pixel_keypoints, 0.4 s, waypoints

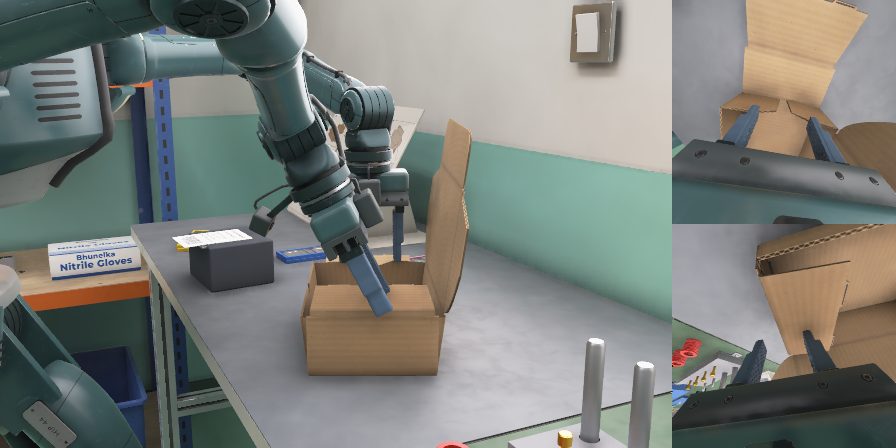R 49 80 812, 46 87 20, 3 -24 97, 52. L 50 43 1043, 3 98 21, 100 -2 -4, 67. Base. Camera 358, -1 -97 -22

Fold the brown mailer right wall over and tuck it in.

R487538521550676521547643514 L528435504561555505498556505 B500500500
